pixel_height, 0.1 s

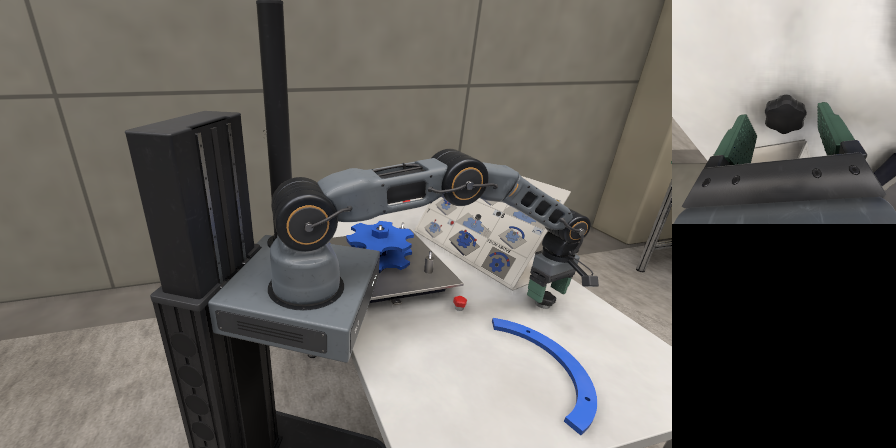R 541 562 797, 0 100 0, -91 0 -41, 76. Base. Camera 607, 0 42 91, 100 0 0

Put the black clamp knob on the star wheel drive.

R544295028499499499479 B500500500
